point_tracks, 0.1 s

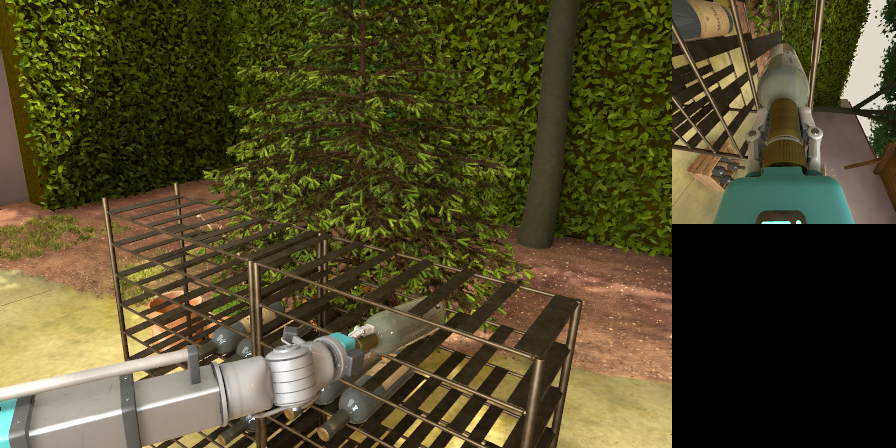R 53 203 857, 60 -6 80, 12 -98 -16, 31. Camera 1323, 1 -95 -31
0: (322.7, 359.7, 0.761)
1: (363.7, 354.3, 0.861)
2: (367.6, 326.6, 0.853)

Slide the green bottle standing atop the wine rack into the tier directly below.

0: (321.8, 359.5, 0.759)
1: (364.1, 343.9, 0.857)
2: (365.5, 333.0, 0.853)
